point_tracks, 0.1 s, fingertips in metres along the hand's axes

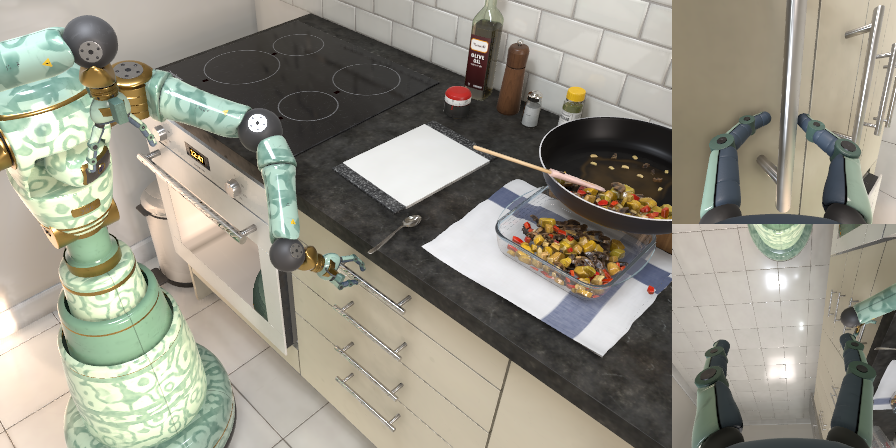R -317 -105 899, 1 76 65, 74 -45 51, 83, tips 0 -49 96, 0 49 97. L 44 103 1228, 79 27 55, -44 88 19, 20, tips 0 15 96, 0 -15 96. Camera 907, -2 -76 -65
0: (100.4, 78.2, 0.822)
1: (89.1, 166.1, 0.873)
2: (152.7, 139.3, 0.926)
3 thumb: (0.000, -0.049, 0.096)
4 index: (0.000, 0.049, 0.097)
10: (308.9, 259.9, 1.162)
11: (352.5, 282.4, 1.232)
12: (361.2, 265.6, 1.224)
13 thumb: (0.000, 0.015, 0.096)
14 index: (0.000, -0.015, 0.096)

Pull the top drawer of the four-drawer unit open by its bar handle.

0: (100.3, 78.1, 0.822)
1: (89.1, 166.1, 0.873)
2: (152.7, 139.2, 0.926)
10: (308.8, 259.7, 1.162)
11: (354.2, 278.7, 1.231)
12: (359.3, 269.1, 1.226)
13 thumb: (0.000, 0.016, 0.096)
14 index: (0.000, -0.015, 0.097)
